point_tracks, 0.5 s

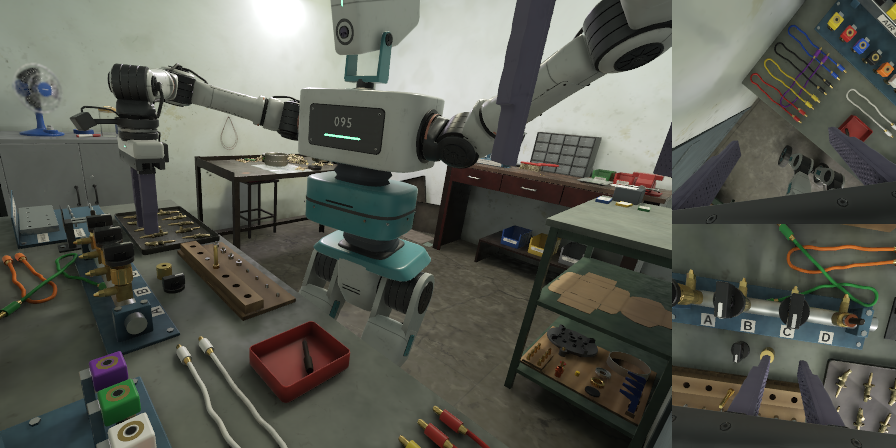R -375 0 684, -8 95 31, -66 -29 69, 40. L 205 -55 275, -8 95 32, -100 -7 -2, 128. Base. Camera 1195, 8 -94 -32
0: (140.6, 162.3, 0.646)
1: (150.8, 227.3, 0.663)
2: (142.4, 218.6, 0.705)
10: (645.0, -21.1, 0.238)
11: (499.8, 147.2, 0.274)
12: (680.9, 161.4, 0.277)
base: (0.000, 0.000, 0.000)

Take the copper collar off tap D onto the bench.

0: (91.4, 141.8, 0.647)
1: (103.0, 207.1, 0.664)
2: (97.3, 199.6, 0.706)
10: (645.0, -21.0, 0.237)
11: (499.9, 147.3, 0.274)
12: (681.0, 161.5, 0.277)
